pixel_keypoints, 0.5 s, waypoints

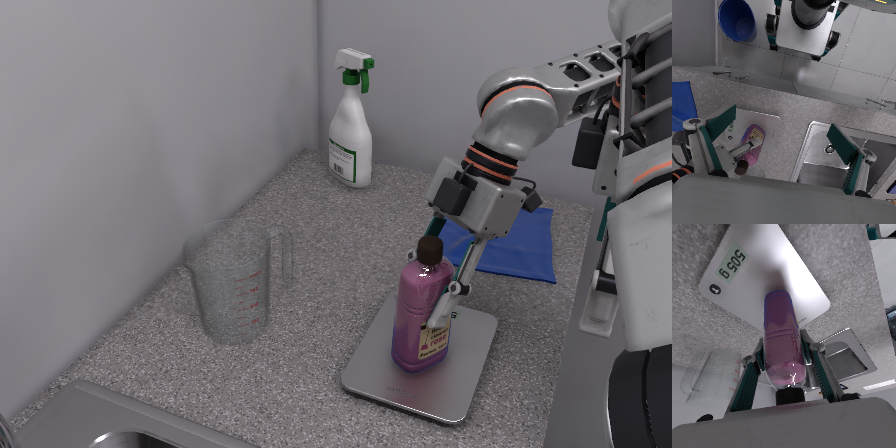R 112 99 838, -38 88 28, 57 46 -69, 51. L 259 58 639, 0 84 55, -40 50 -77, 144. Camera 660, 0 -84 -55

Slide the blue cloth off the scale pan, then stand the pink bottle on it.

R626488500570594496602632503 L793426499
